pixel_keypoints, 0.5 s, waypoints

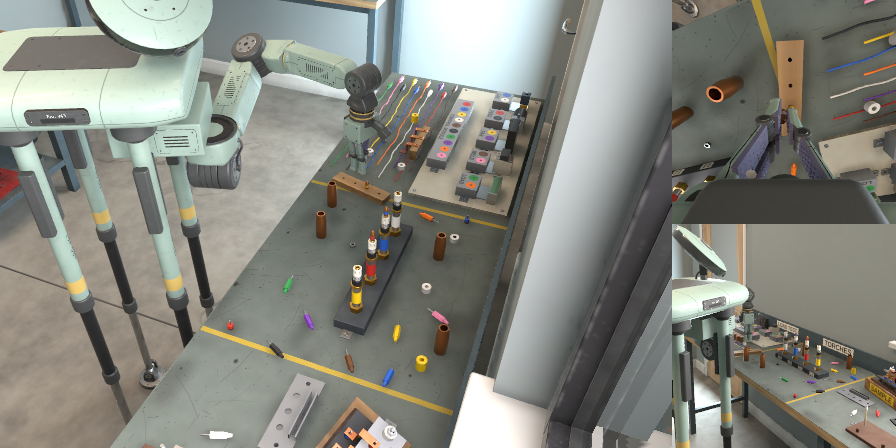R 65 -156 1602, 0 77 64, 64 -49 59, 6. Base. Camera 1854, 0 -77 -64

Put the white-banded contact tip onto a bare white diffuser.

R536351447535415450534409449
